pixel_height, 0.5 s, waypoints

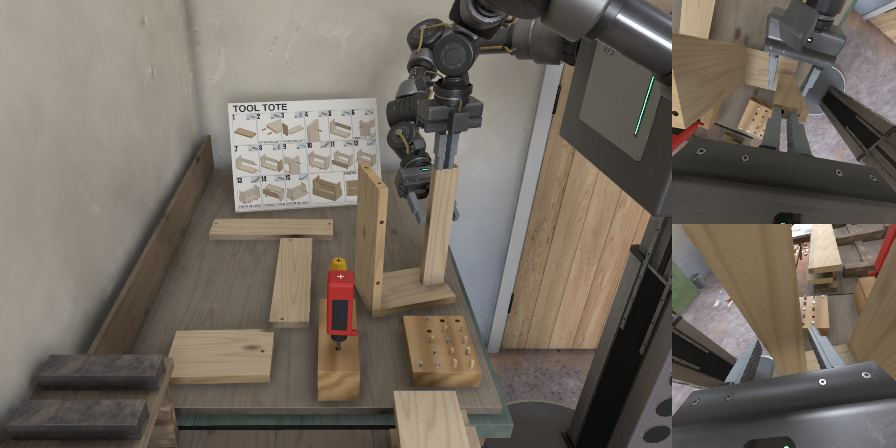R 216 541 952, 25 44 -86, -96 0 -28, 66. L 212 413 937, 0 100 1, 96 -1 28, 10. Base. Camera 741, 0 51 86, 100 -1 0

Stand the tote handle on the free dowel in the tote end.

R432205212 L444156340500500500500
